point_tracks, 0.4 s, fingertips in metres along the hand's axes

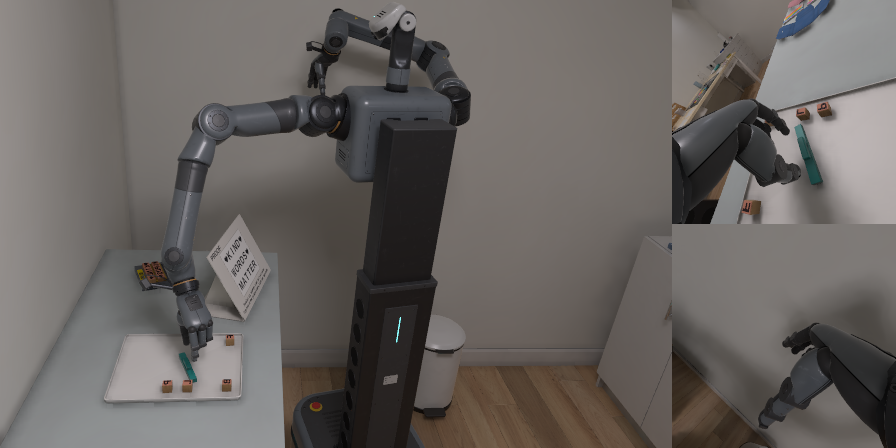R -63 -473 1964, -8 90 42, -32 -43 85, 96, tips 17 -13 122, 29 106 123, 6 107 125, -18 107 121. L -356 306 1399, -8 90 42, -61 -38 69, 31, tips 17 -14 124, 26 -79 125, 6 -43 75, -13 -40 67. Base. Camera 959, 8 -90 -42
0: (319.2, 51.4, 1.914)
1: (321.8, 90.8, 1.915)
2: (312.0, 83.4, 2.013)
3 thumb: (0.017, -0.013, 0.122)
4 index: (0.029, 0.106, 0.123)
5 middle: (0.006, 0.107, 0.125)
6 ring: (-0.018, 0.107, 0.121)
10: (189.8, 305.6, 1.348)
11: (186.9, 341.0, 1.417)
12: (195.8, 351.8, 1.381)
13 thumb: (0.017, -0.014, 0.124)
14 index: (0.026, -0.079, 0.125)
15 middle: (0.006, -0.043, 0.075)
16 ring: (-0.013, -0.040, 0.067)
base: (0.000, 0.000, 0.000)

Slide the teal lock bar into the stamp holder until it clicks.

0: (319.2, 51.4, 1.913)
1: (321.7, 90.8, 1.915)
2: (312.0, 83.4, 2.013)
10: (186.8, 317.1, 1.345)
11: (184.1, 352.0, 1.414)
12: (192.8, 363.1, 1.379)
13 thumb: (0.017, -0.016, 0.123)
14 index: (0.026, -0.078, 0.125)
15 middle: (0.006, -0.043, 0.074)
16 ring: (-0.013, -0.040, 0.066)
